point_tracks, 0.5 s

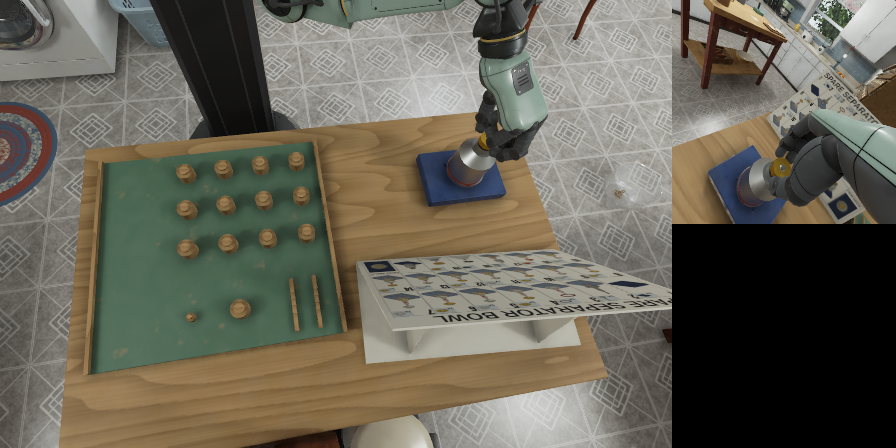R 285 -159 656, -6 35 94, 53 80 -27, 31, tips 20 30 148, 31 79 150, 8 81 149, -13 51 67. Base. Camera 707, 6 -35 -94
0: (528.3, 89.9, 0.544)
1: (482.5, 125.3, 0.663)
2: (500.7, 146.0, 0.650)
3: (0.020, 0.030, 0.148)
4: (0.031, 0.079, 0.150)
5: (0.008, 0.081, 0.149)
6: (-0.013, 0.051, 0.067)
base: (0.000, 0.000, 0.000)

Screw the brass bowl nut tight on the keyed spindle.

0: (530.6, 70.4, 0.512)
1: (475.2, 103.6, 0.636)
2: (508.2, 140.8, 0.613)
3: (0.019, 0.012, 0.148)
4: (0.031, 0.100, 0.150)
5: (0.008, 0.100, 0.149)
6: (-0.013, 0.048, 0.079)
